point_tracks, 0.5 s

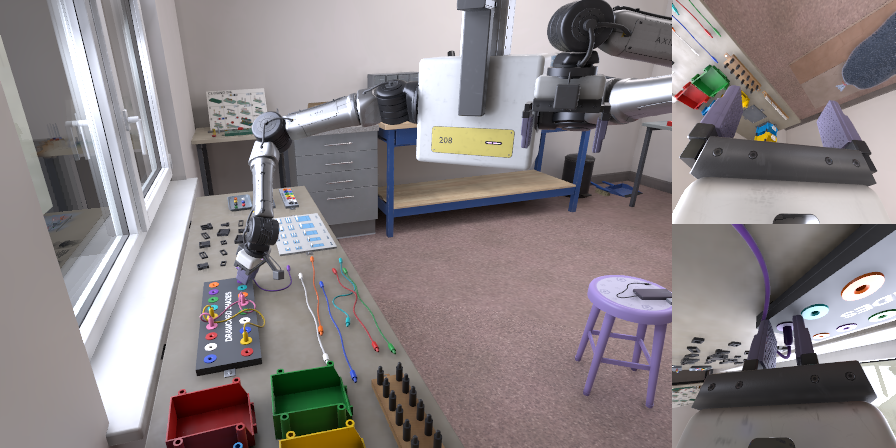R -262 151 1247, -37 76 53, -44 36 -82, 24. L 373 -137 707, 4 93 37, 87 15 -47, 94. Base. Camera 634, -4 -93 -37
0: (256.5, 244.5, 1.183)
1: (249.9, 271.3, 1.265)
2: (240.7, 278.1, 1.229)
10: (571.9, 63.0, 0.662)
11: (599.6, 142.4, 0.680)
12: (522.7, 138.2, 0.733)
base: (0.000, 0.000, 0.000)

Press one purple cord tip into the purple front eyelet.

0: (259.9, 233.8, 1.161)
1: (253.1, 261.8, 1.243)
2: (243.4, 268.7, 1.205)
10: (571.7, 63.2, 0.662)
11: (599.4, 142.6, 0.680)
12: (522.5, 138.3, 0.733)
